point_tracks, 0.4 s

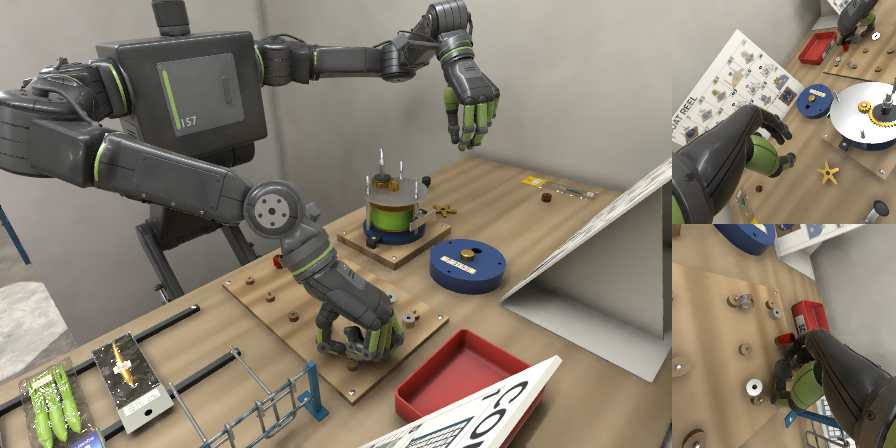R 27 175 500, -4 97 24, 99 8 -14, 15, tips 17 25 107, 17 67 107, 6 43 74, -10 40 66, -21 39 59. L 234 -157 725, 7 86 50, -29 -46 84, 20, tips 15 -29 124, 24 -64 125, 6 -64 125, -10 -40 66, -21 -39 60. Base. Camera 408, -7 -87 -49
0: (361.9, 271.7, 0.471)
1: (342.6, 357.2, 0.503)
2: (369.9, 360.7, 0.498)
3: (0.017, 0.025, 0.107)
4: (0.017, 0.067, 0.107)
5: (0.006, 0.043, 0.074)
6: (-0.010, 0.040, 0.066)
7: (-0.021, 0.039, 0.059)
10: (466.5, 71.0, 0.665)
11: (454.4, 136.1, 0.742)
12: (466.4, 142.0, 0.708)
13: (0.015, -0.029, 0.124)
14: (0.024, -0.064, 0.125)
15: (0.006, -0.064, 0.125)
16: (-0.010, -0.040, 0.066)
17: (-0.021, -0.039, 0.060)
base: (0.000, 0.000, 0.000)

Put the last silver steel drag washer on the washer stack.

0: (362.1, 265.5, 0.467)
1: (344.6, 352.4, 0.498)
2: (367.9, 355.4, 0.494)
3: (0.017, 0.028, 0.105)
4: (0.018, 0.063, 0.106)
5: (0.006, 0.043, 0.069)
6: (-0.010, 0.040, 0.061)
7: (-0.020, 0.039, 0.055)
10: (466.5, 71.0, 0.665)
11: (454.3, 136.1, 0.742)
12: (466.5, 142.1, 0.708)
13: (0.014, -0.029, 0.124)
15: (0.006, -0.065, 0.126)
16: (-0.010, -0.040, 0.065)
